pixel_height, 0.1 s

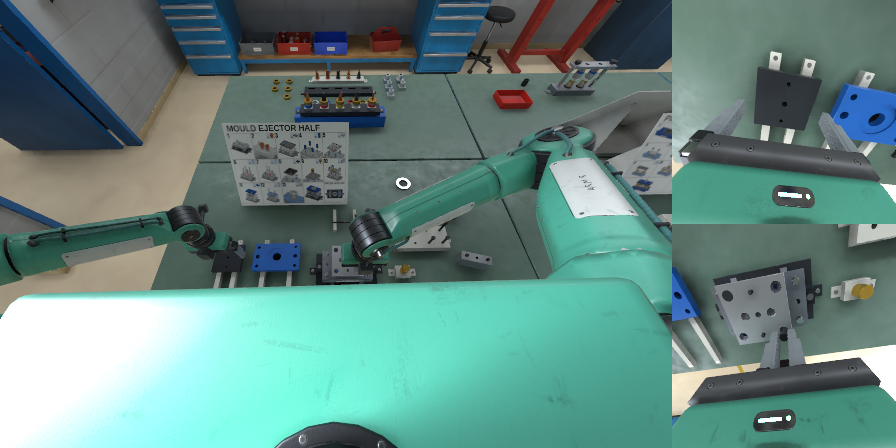R 69 613 199, 0 100 0, 100 0 2, 12. L -366 691 265, 1 100 0, 100 -1 3, 110. Base. Head -2 61. Camera 751, 0 88 48, 100 0 0

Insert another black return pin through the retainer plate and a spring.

R359267132500500500488 L223254060 B500500500
